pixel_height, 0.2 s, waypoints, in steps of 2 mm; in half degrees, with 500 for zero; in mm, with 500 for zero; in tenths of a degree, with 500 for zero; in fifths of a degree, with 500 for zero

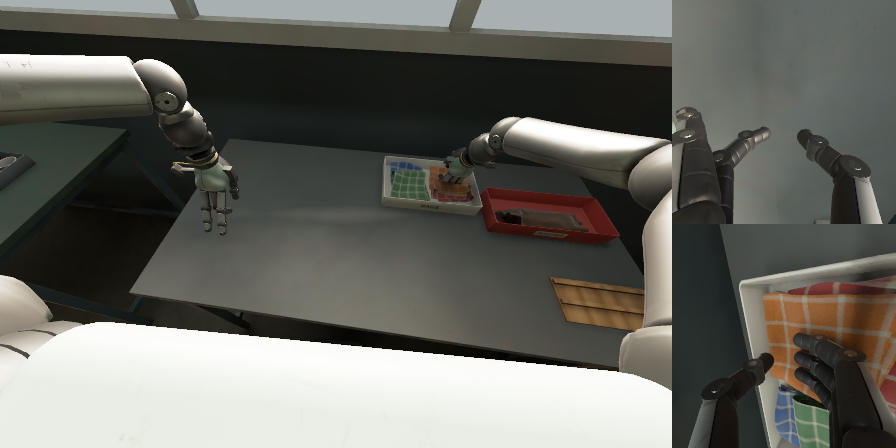R 415 579 622, 8 84 54, -11 54 -83, 22, tips 0 -21 145, 23 19 146, 0 19 147, -23 19 146. L -294 489 401, 0 100 1, 13 -1 99, 30, tips 0 25 145, 23 -95 136, 0 -23 147, -23 -102 129. Base. Head 5 56. Camera 1444, 0 83 56, 100 0 0

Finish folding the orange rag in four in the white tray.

R448169433501500500501t500499500i500500500m500500500r500500500 L230201477500500500501t500500500i500496496m500500500r500500500 B500500500
